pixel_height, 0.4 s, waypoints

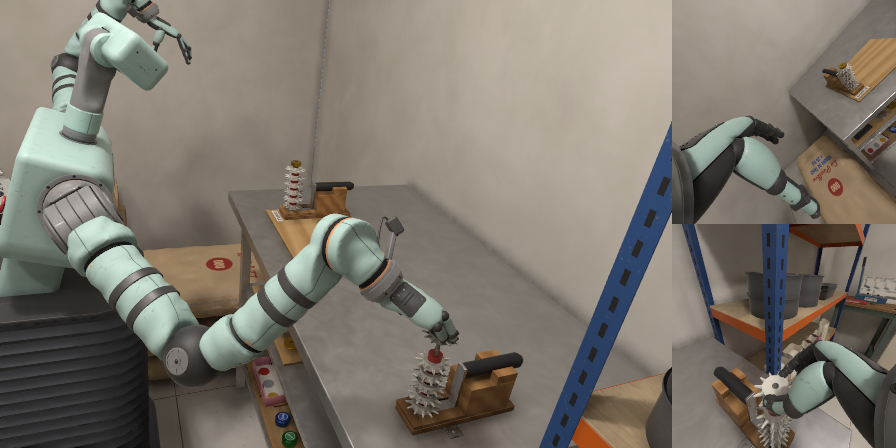R 206 440 601, 53 75 39, 60 0 -80, 17, tips 13 19 104, 12 59 105, 5 37 56. L -444 245 1481, 0 100 0, -92 0 -38, 81, tips 13 10 103, 18 -89 104, 3 -89 105. Base. Camera 619, 5 43 90, 99 -11 0

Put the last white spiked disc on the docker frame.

R437338164500500500485t500505499i500496499m500500500 L169059374 B500500500
